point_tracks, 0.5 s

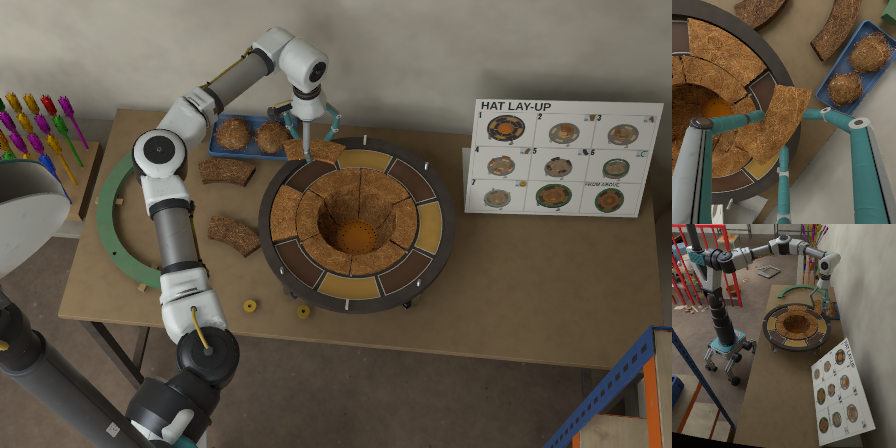R -57 -186 1881, 2 48 88, 9 -87 48, 65, tips 0 -39 199, 34 19 199, -33 19 199. Base. Camera 1748, -2 -47 -88
0: (308.0, 112.6, 1.776)
1: (308.4, 158.6, 1.861)
2: (312.4, 128.5, 1.902)
3: (0.000, -0.039, 0.199)
4: (0.034, 0.019, 0.199)
5: (-0.033, 0.019, 0.199)
base: (0.000, 0.000, 0.000)

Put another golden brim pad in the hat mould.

0: (360.6, 114.3, 1.805)
1: (358.9, 156.5, 1.894)
2: (361.4, 132.2, 1.927)
3: (0.000, -0.036, 0.198)
4: (0.030, 0.017, 0.198)
5: (-0.032, 0.017, 0.199)
